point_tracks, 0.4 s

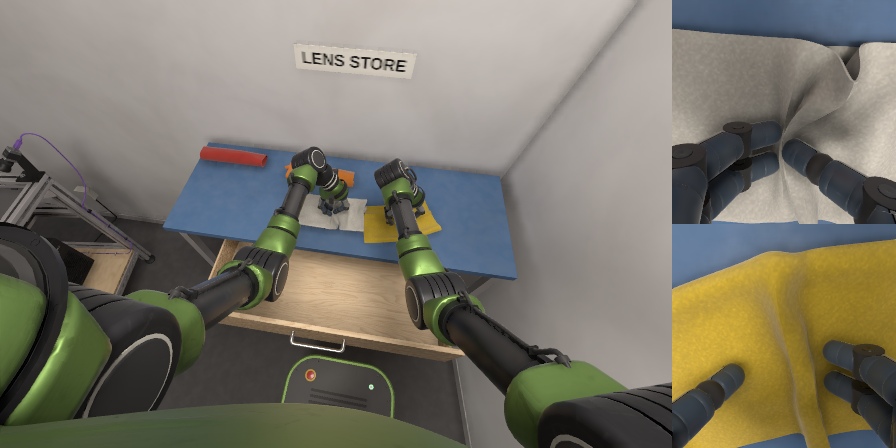R 219 -17 952, -1 51 86, -100 5 -3, 53, tips 0 -36 146, 12 34 147, -12 34 147. L -9 -44 974, -2 51 86, 99 15 -7, 0, tips 0 7 142, 12 -10 145, -12 -9 145. Base. Camera 1670, 0 -51 -86
0: (408.6, 196.9, 0.849)
1: (411.1, 217.4, 0.953)
2: (389.7, 218.4, 0.951)
3: (0.000, -0.036, 0.146)
4: (0.012, 0.034, 0.147)
5: (-0.012, 0.034, 0.147)
10: (332.7, 188.4, 0.871)
11: (335.3, 210.5, 0.973)
12: (329.5, 209.7, 0.974)
13: (0.000, 0.007, 0.142)
14: (0.012, -0.010, 0.145)
15: (-0.012, -0.009, 0.145)
base: (0.000, 0.000, 0.000)

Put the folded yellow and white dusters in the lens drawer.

0: (408.3, 197.8, 0.853)
1: (411.0, 218.2, 0.958)
2: (389.4, 219.2, 0.955)
4: (0.012, 0.035, 0.147)
5: (-0.012, 0.035, 0.147)
10: (332.7, 188.6, 0.871)
11: (335.3, 210.6, 0.974)
12: (329.5, 209.8, 0.975)
13: (0.000, -0.003, 0.137)
14: (0.012, 0.000, 0.140)
15: (-0.012, 0.001, 0.140)
